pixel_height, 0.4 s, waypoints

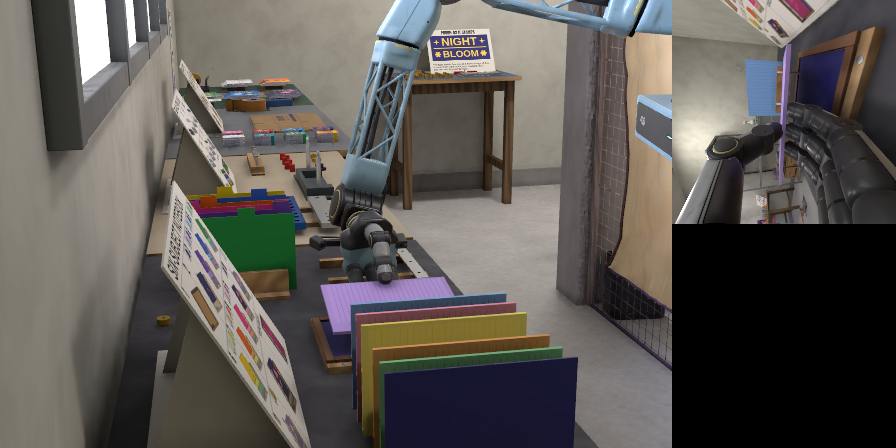R 66 450 1333, 14 20 -97, -3 98 19, 0, tips 0 -13 175, 30 10 177, 0 10 178, -30 10 177. Camera 526, -1 26 97, 100 2 0

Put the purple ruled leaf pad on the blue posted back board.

R383284070501500500500t500499500i500501500m500501500r500501500
